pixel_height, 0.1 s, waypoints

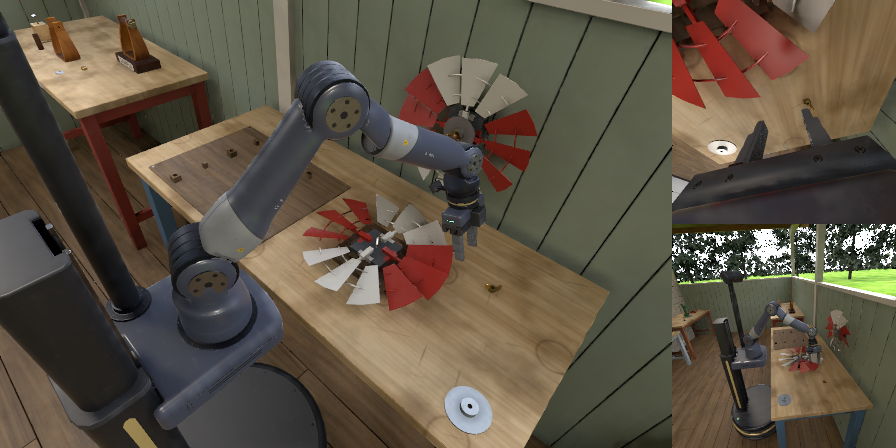R 331 651 637, 25 94 -21, 66 -1 75, 51. Base. Camera 779, 3 68 73, 100 -4 0

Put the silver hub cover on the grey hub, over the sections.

R466258124499504500500 B500500500
